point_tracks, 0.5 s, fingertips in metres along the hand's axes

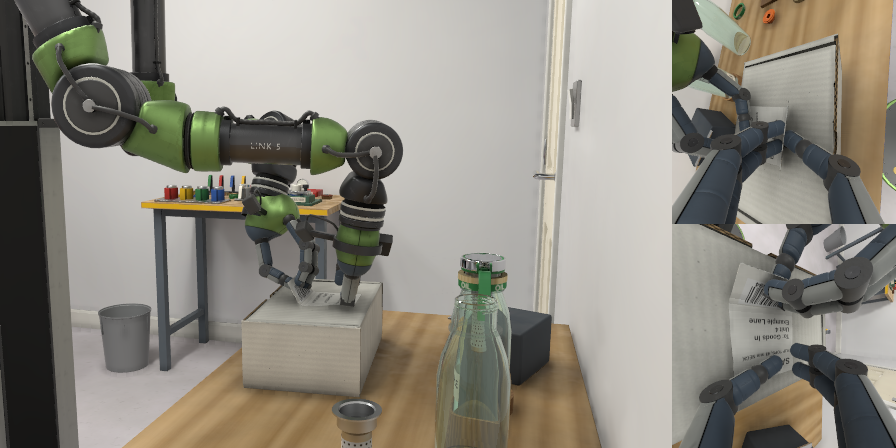R 16 95 982, -11 61 78, 9 -78 62, 9, tips 0 -10 143, 12 15 147, -12 16 146. L -58 86 992, 39 84 -38, -83 50 24, 0, tips 0 7 144, 12 -6 146, -12 -7 146. Base. Camera 362, 0 -99 -16
0: (356.7, 238.8, 0.888)
1: (345.1, 294.6, 0.973)
2: (346.7, 278.5, 0.991)
3 thumb: (0.000, -0.010, 0.143)
4 index: (0.012, 0.015, 0.147)
5 middle: (-0.012, 0.016, 0.146)
10: (268.7, 213.5, 1.037)
11: (291.3, 282.9, 0.994)
12: (302.2, 276.6, 0.989)
13 thumb: (0.000, 0.007, 0.144)
14 index: (0.012, -0.006, 0.146)
15 middle: (-0.012, -0.007, 0.146)
base: (0.000, 0.000, 0.000)

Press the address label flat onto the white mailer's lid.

0: (355.5, 244.0, 0.890)
1: (343.8, 303.1, 0.971)
2: (346.1, 279.5, 0.997)
3 thumb: (0.000, -0.024, 0.148)
4 index: (0.012, 0.016, 0.147)
5 middle: (-0.012, 0.016, 0.147)
10: (268.8, 213.0, 1.037)
11: (291.3, 282.4, 0.994)
12: (302.2, 276.1, 0.989)
13 thumb: (0.000, 0.009, 0.144)
14 index: (0.012, -0.008, 0.146)
15 middle: (-0.012, -0.009, 0.146)
